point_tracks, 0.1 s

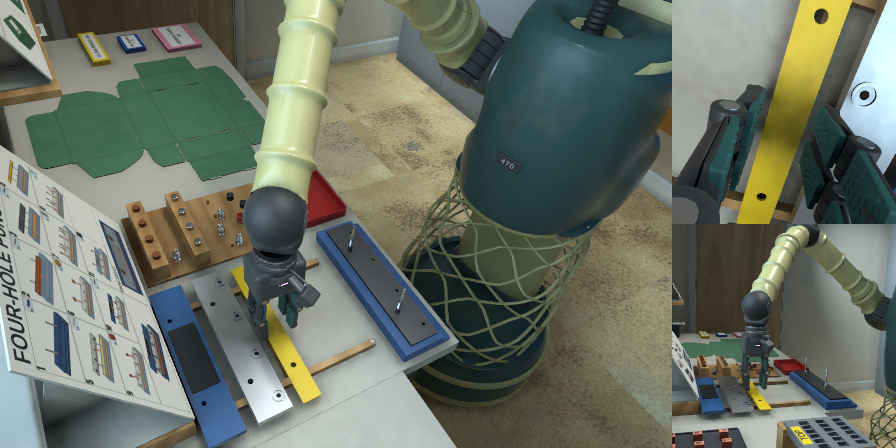R -103 153 842, -10 70 70, -86 30 -42, 39. Base. Camera 756, 11 -70 -70
0: (273.8, 268.9, 0.757)
1: (288.6, 308.8, 0.854)
2: (256.3, 322.0, 0.830)
base: (0.000, 0.000, 0.000)

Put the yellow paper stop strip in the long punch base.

0: (273.7, 275.0, 0.768)
1: (287.7, 313.8, 0.865)
2: (256.0, 326.7, 0.840)
